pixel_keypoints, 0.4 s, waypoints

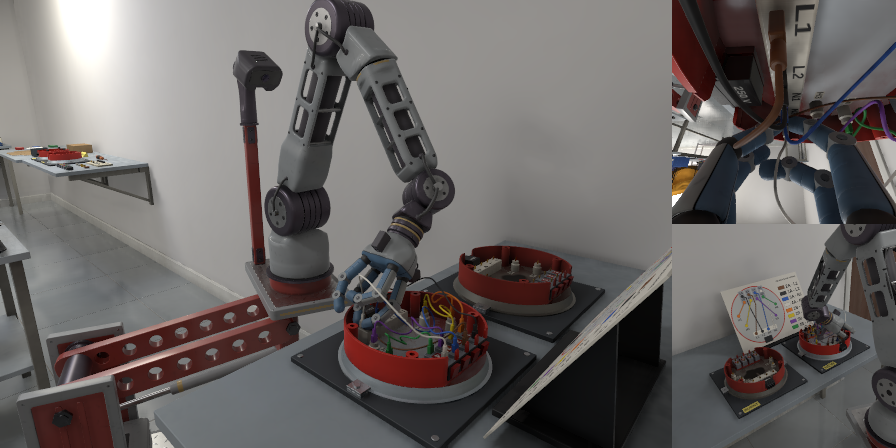R 36 149 728, -52 81 -28, 68 19 -71, 1, tips 18 -6 146, 18 10 146, -18 -17 119, -18 -25 146. Base. Camera 414, -2 -96 -27

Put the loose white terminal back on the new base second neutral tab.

R555541501517629497524634502t500510495i500483492m500500500r500500500 B500500500
